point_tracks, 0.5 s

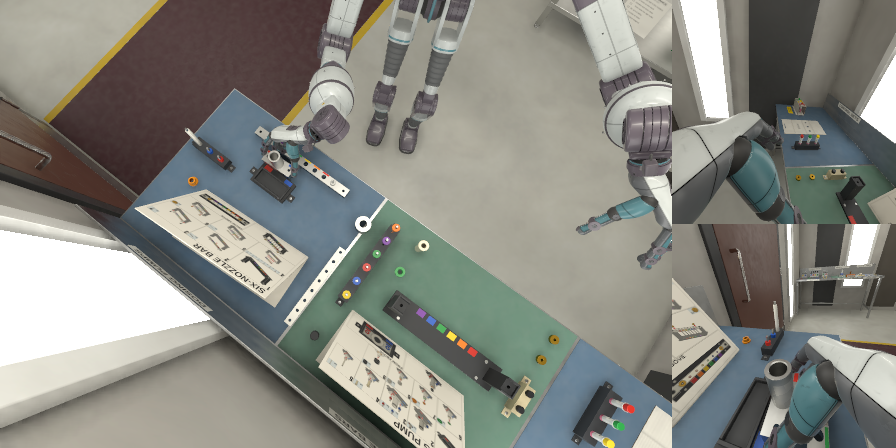R -190 -204 1166, -33 60 73, -80 -58 12, 72, tips 17 -6 153, 20 117 154, 9 56 78. L 611 44 773, -30 69 66, -87 -48 11, 119, tips 21 14 152, 30 -130 154, 6 -130 154. Base. Camera 2014, -1 -18 -98
0: (285.3, 132.0, 1.078)
1: (288.2, 168.7, 1.160)
2: (266.2, 152.9, 1.171)
3: (0.017, -0.006, 0.153)
4: (0.020, 0.117, 0.154)
5: (0.009, 0.056, 0.078)
10: (665.9, 203.4, 0.694)
11: (585.3, 227.9, 0.781)
12: (646.1, 259.1, 0.766)
13: (0.021, 0.014, 0.152)
14: (0.030, -0.130, 0.154)
15: (0.006, -0.130, 0.154)
base: (0.000, 0.000, 0.000)

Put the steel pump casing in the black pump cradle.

0: (285.9, 130.9, 1.073)
1: (286.9, 166.5, 1.156)
2: (268.5, 153.3, 1.165)
3: (0.022, 0.039, 0.153)
4: (0.024, 0.074, 0.152)
10: (666.5, 203.0, 0.694)
11: (585.8, 227.6, 0.780)
12: (646.7, 258.8, 0.765)
13: (0.021, 0.014, 0.151)
